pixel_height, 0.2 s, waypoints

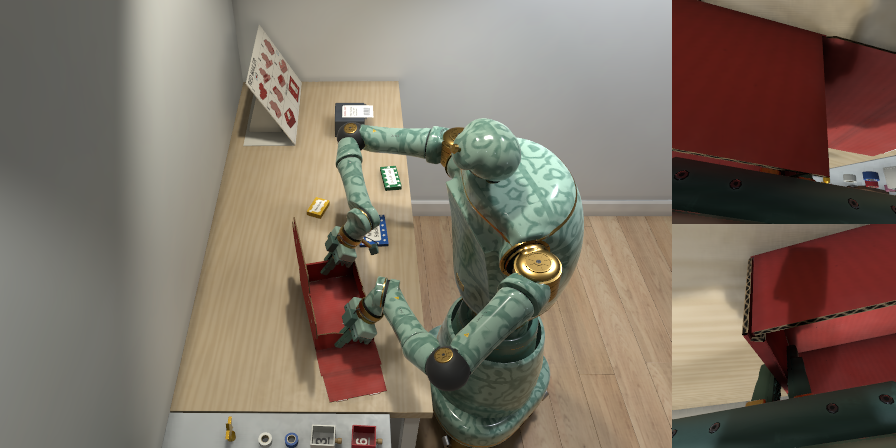R -53 1343 1159, -52 84 -11, 21 0 -98, 9. L -11 1365 923, -57 81 -12, 21 0 -98, 2. Base. Camera 1389, -1 71 71, 100 2 0

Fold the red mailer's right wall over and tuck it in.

R323269040501499499497 L339342018500500500498 B500500500
